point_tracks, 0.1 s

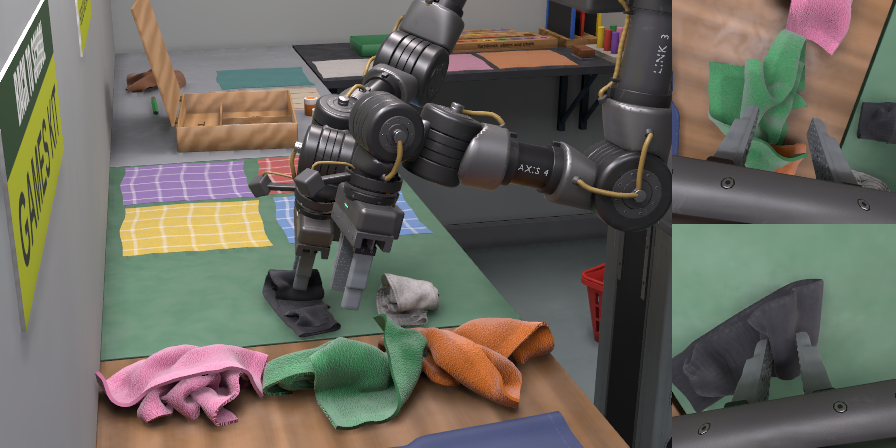R -52 74 1526, -20 81 56, -5 -58 82, 25. L 12 81 1267, -22 93 28, -24 -33 91, 48. Base. Camera 1437, -1 -94 -34
0: (315.3, 206.9, 1.459)
1: (300.2, 282.9, 1.507)
2: (299.4, 264.1, 1.544)
10: (367.4, 196.7, 1.234)
11: (337.8, 278.4, 1.299)
12: (351.5, 300.1, 1.236)
base: (0.000, 0.000, 0.000)

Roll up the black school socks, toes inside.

0: (313.7, 196.0, 1.457)
1: (299.8, 274.7, 1.500)
2: (299.0, 255.5, 1.541)
10: (367.3, 196.7, 1.234)
11: (337.7, 278.4, 1.299)
12: (351.5, 300.1, 1.236)
base: (0.000, 0.000, -0.001)
